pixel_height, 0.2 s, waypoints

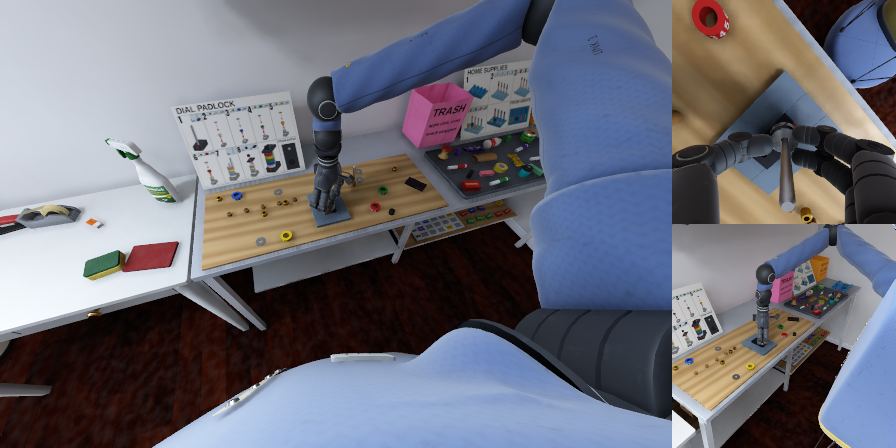R -26 590 541, -1 100 -1, -50 -1 -86, 20, tips 0 -23 158, 15 18 159, -15 20 161. Base. Camera 637, 0 79 61, 100 0 0

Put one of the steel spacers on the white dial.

R328203046500500500507t500496500i500504500m500505500 B500500500
